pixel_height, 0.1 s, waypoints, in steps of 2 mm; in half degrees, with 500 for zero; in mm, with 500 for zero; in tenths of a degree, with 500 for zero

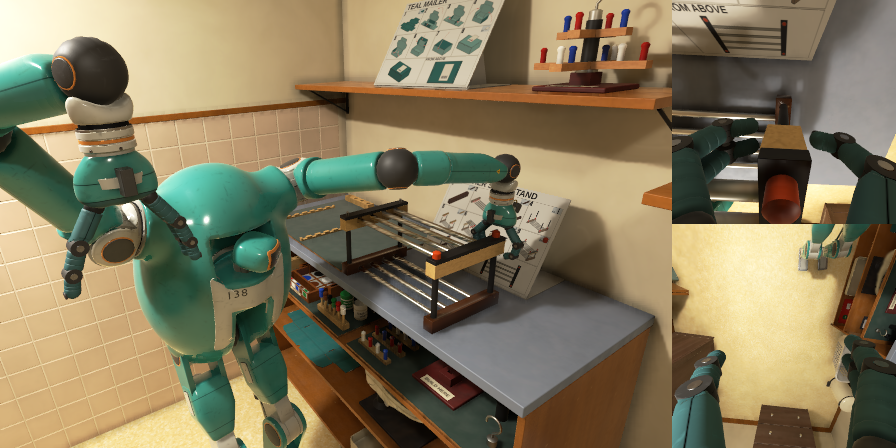R -267 233 490, 0 100 -1, 72 0 69, 126, tips 0 -75 146, 12 74 147, -12 74 147. L 406 497 1028, 0 100 1, 53 1 -85, 50, tips 0 34 131, 12 -33 132, -12 -33 132. Base. Camera 1485, -1 36 93, 100 4 0

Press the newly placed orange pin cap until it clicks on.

R135264626500501500500 L494261483502500499499t500500500i500500500m500500500 B500500500
